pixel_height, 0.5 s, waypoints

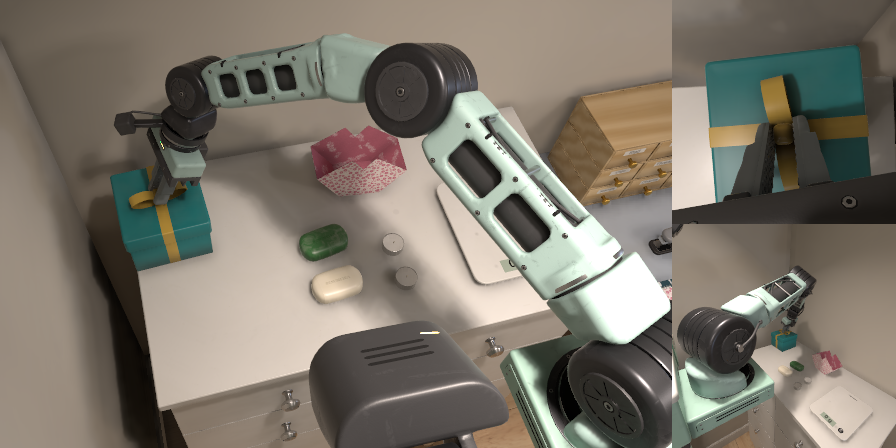R -220 896 621, -37 91 -18, -44 0 90, 17. Camera 1016, 6 84 54, 100 -7 0

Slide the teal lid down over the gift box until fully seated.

R158187128500500500533
